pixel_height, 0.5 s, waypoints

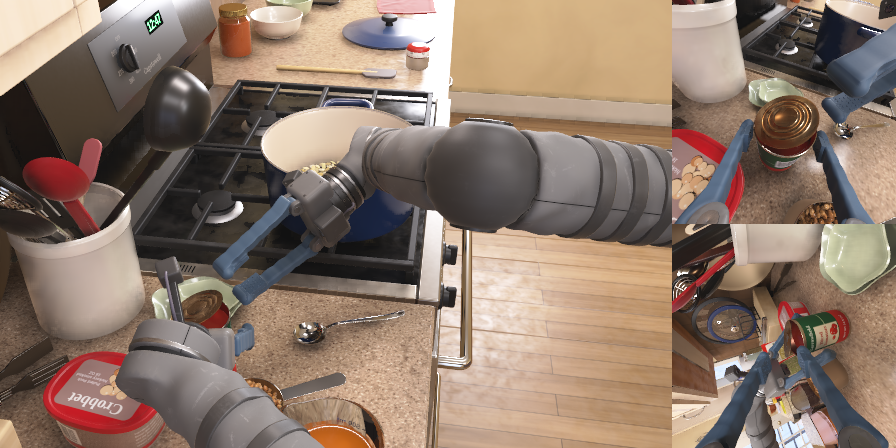R -126 552 681, -74 39 -55, 31 92 23, 42. L -172 634 657, -5 62 79, 100 0 7, 93. Camera 708, 0 57 82, 100 0 0

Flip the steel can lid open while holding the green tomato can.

R235279155500500500500 L204340067500500500500
